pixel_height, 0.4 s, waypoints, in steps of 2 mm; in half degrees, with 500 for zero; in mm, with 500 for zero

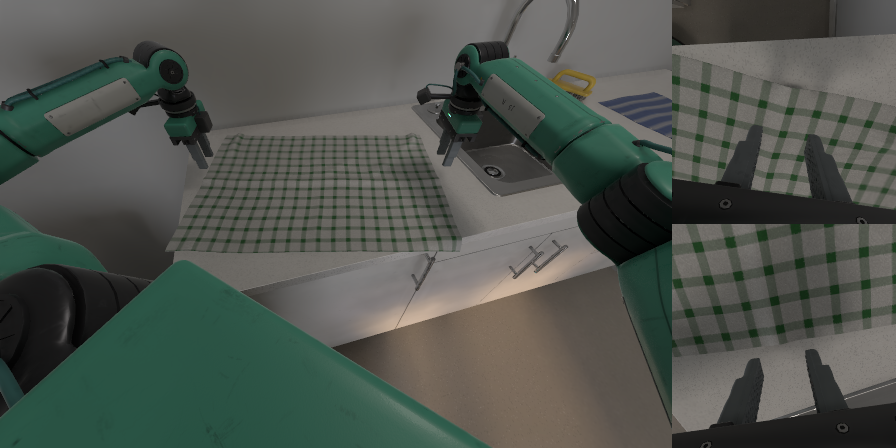R 277 397 553, -1 100 -1, -3 1 100, 39. L -328 396 542, 0 100 1, -4 -1 100, 39. Camera 1384, 0 77 64, 100 0 0

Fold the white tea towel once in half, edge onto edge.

R433176463501501500500 L212177462499503501500
